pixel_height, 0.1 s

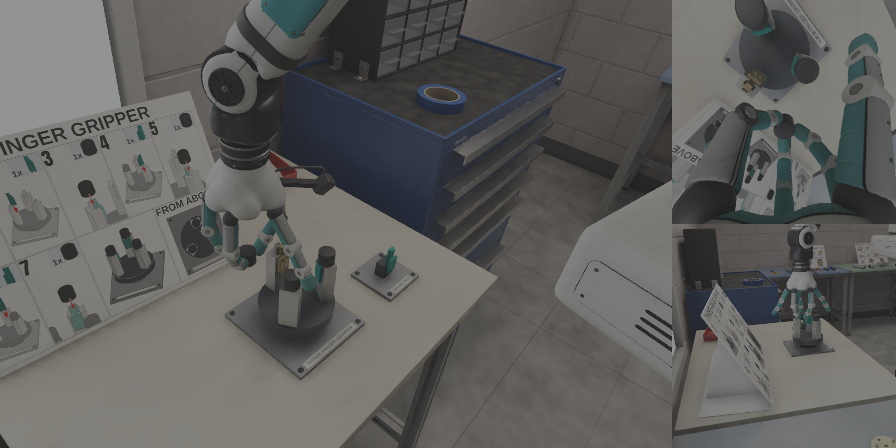R -80 459 524, 0 100 0, -78 0 -62, 19, tips 0 -16 145, 100 -33 140, 11 15 146, -10 15 146, -96 -31 143. Base. Camera 616, 6 60 79, 100 -9 0

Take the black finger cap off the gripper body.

R225281124500500500485t500526481i497501502m483477482r517477482l496499497 B500500500
